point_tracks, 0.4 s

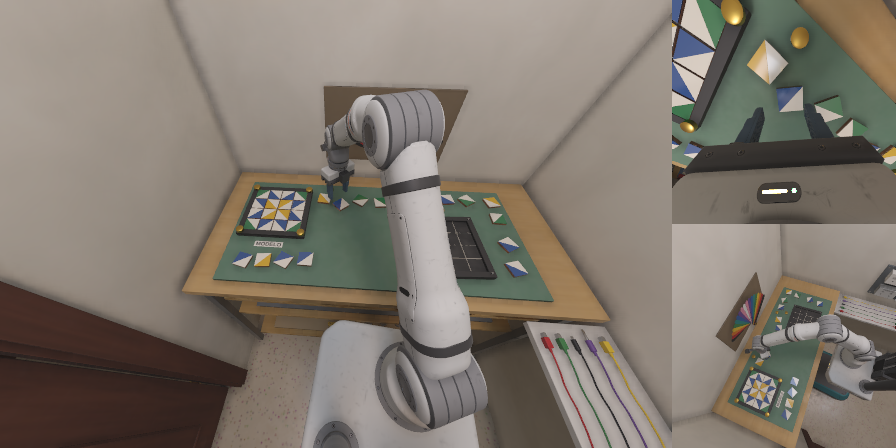R 7 -119 841, 0 63 78, 80 -47 38, 58. Base. Camera 672, 0 -62 -78
0: (337.1, 164.7, 0.748)
1: (328.6, 195.6, 0.827)
2: (345.0, 186.9, 0.856)
base: (0.000, 0.000, 0.000)

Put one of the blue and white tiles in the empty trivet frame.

0: (339.6, 172.4, 0.774)
1: (331.1, 201.6, 0.853)
2: (346.9, 193.0, 0.883)
